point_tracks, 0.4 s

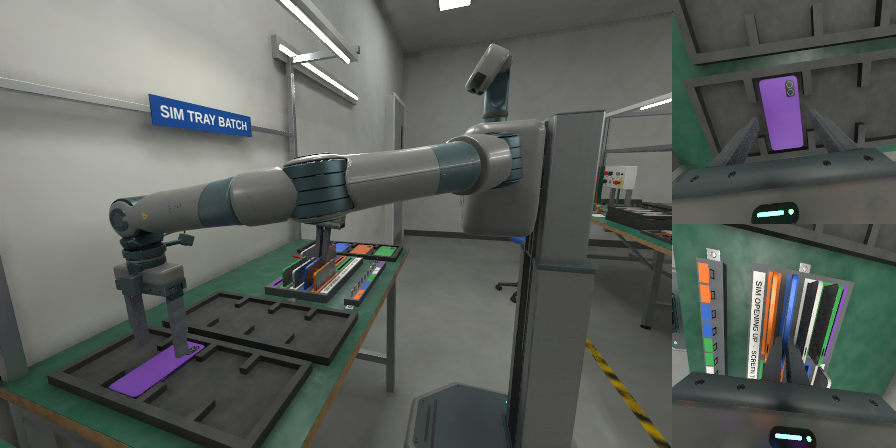R -49 119 1006, -9 97 23, -93 -16 34, 8. L -346 239 593, 5 98 19, 93 3 -35, 95. Base. Camera 1193, -2 -98 -19
0: (323.2, 223.7, 0.978)
1: (324.3, 259.1, 1.001)
2: (316.6, 257.4, 1.010)
10: (150.6, 286.6, 0.570)
11: (182.3, 348.6, 0.573)
12: (140.1, 338.8, 0.613)
base: (0.000, 0.000, 0.000)

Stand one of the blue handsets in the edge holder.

0: (317.2, 227.2, 0.988)
1: (321.0, 262.2, 1.007)
2: (315.5, 261.6, 1.014)
10: (151.6, 294.2, 0.572)
11: (181.4, 356.8, 0.574)
12: (139.5, 345.2, 0.615)
